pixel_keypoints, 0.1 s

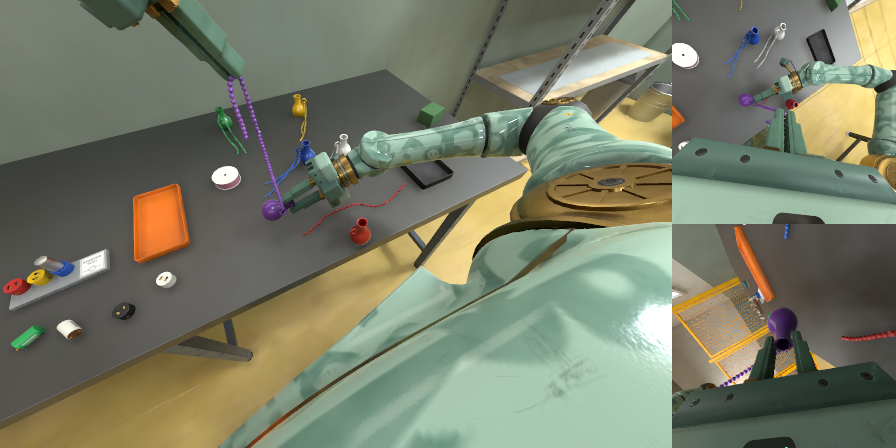R -99 -47 496, -87 48 13, 41 55 73, 24. L -120 -177 247, 38 21 90, 91 7 -41, 3. Camera 472, 0 -55 -83

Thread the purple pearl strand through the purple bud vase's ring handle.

R501427500452463517457471482 L235087499397257503385262496
